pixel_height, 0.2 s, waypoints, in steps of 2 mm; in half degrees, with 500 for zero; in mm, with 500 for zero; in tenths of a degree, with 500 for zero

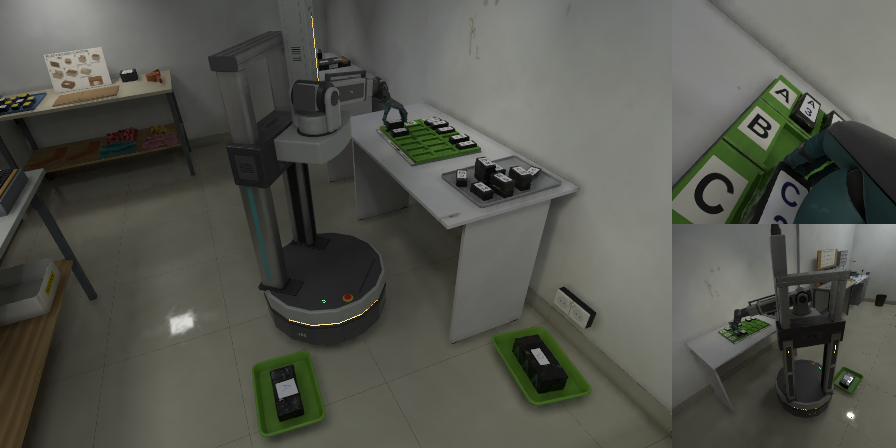R 245 791 2046, -1 100 0, 96 1 27, 87, tips 15 -4 122, 21 99 121, 4 98 123, -13 98 119, -28 94 102. Base. Camera 1587, -4 57 82, 100 8 0

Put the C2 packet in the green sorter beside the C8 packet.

R394120397500500500485t500512501i499495501m500497500r501498501l500500500
